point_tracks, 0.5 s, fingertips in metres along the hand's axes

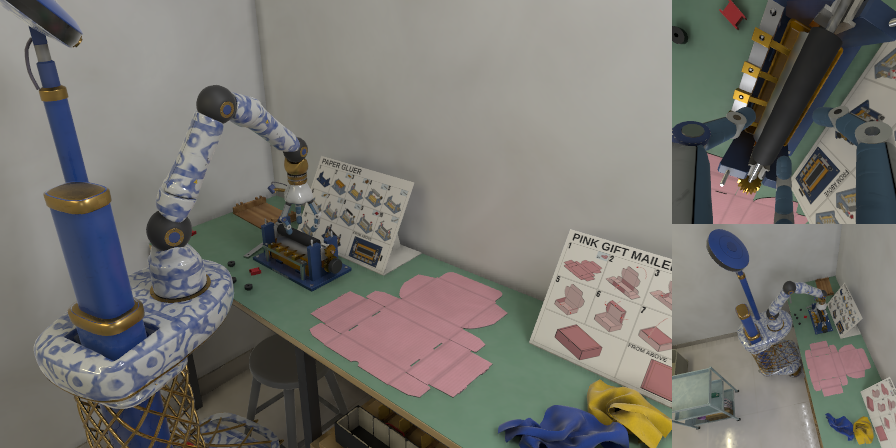R -110 6 1798, 4 89 45, 78 -31 55, 67, tips 0 -42 147, 36 21 147, -36 21 147. Base. Camera 915, -6 -90 -43
0: (297.2, 189.6, 1.744)
1: (288.2, 229.2, 1.774)
2: (310.9, 220.6, 1.822)
3 thumb: (0.000, -0.042, 0.147)
4 index: (0.036, 0.021, 0.147)
5 middle: (-0.036, 0.021, 0.147)
base: (0.000, 0.000, 0.000)

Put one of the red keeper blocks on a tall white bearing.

0: (273.0, 191.4, 1.731)
1: (263.4, 226.6, 1.791)
2: (290.5, 227.5, 1.776)
